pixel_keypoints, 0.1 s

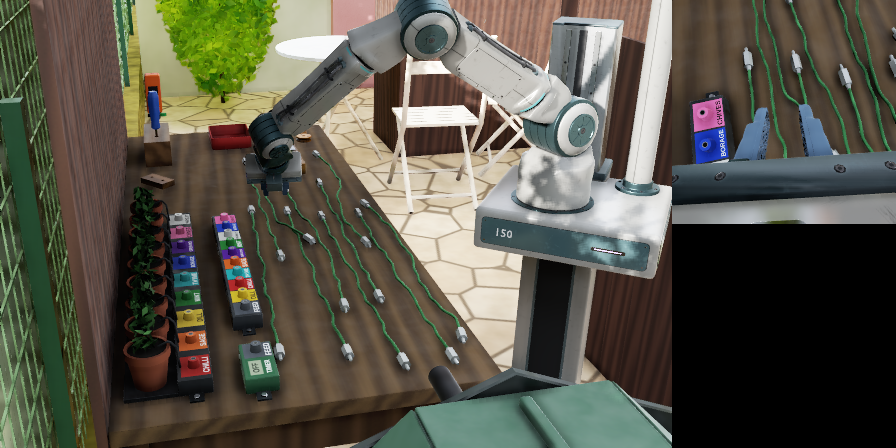R -130 -75 1673, -3 41 91, 100 -5 6, 29. Base. Camera 699, 0 -92 -39

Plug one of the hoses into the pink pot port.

R423416522412452521435451523 B500500500
